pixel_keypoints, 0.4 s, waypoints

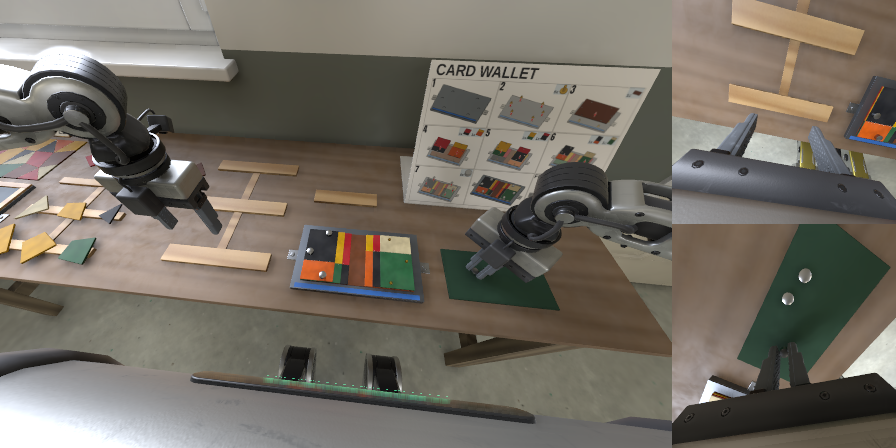R 278 87 439, 0 58 81, 59 66 -47, 13. L -248 -1 386, -1 59 81, 99 11 -6, 72. Base. Head 5 54. Camera 434, 0 -59 -81

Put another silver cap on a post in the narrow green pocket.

R671482435627536443636548456 L309416501 B500500500 E499500
